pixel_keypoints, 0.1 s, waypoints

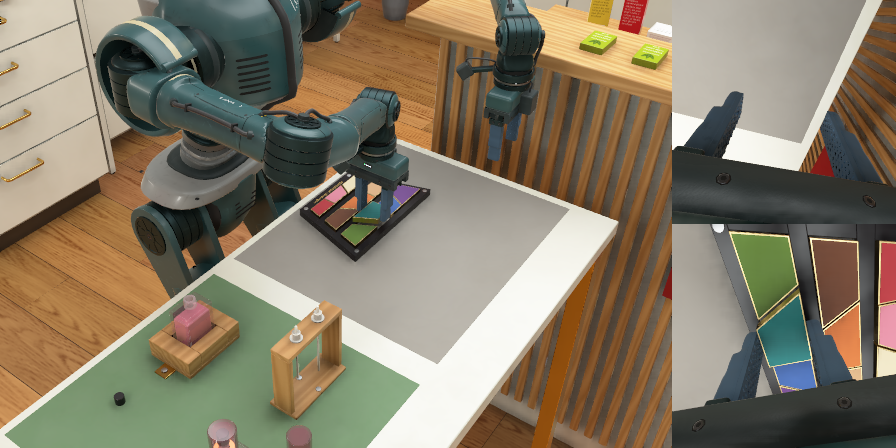R 68 -28 1456, 0 79 61, -80 -36 47, 40. L 304 -147 1454, 1 79 61, 54 -51 67, 70. Base. Camera 911, 0 -79 -61

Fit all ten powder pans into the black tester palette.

R538398504548489505525474503 L673291500675363500655396500 B500500500
